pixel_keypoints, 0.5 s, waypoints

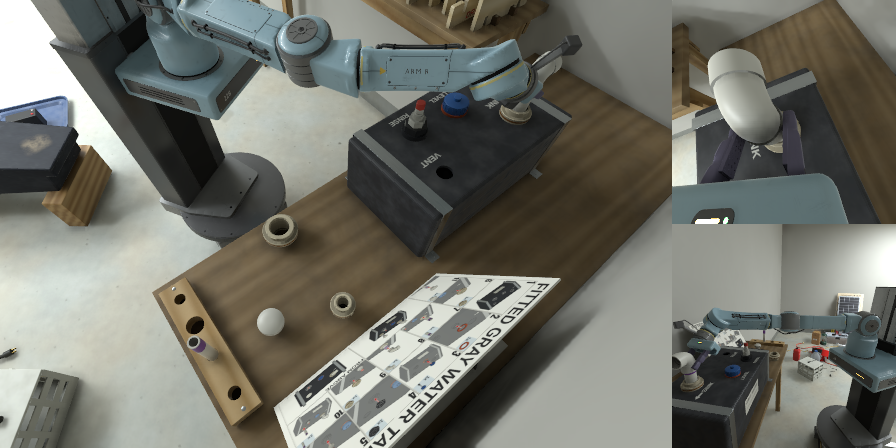R 399 -264 717, 73 -7 68, 47 78 -42, 41. Camera 729, -1 -51 -86

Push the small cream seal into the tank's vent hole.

R673290509683294515708328508
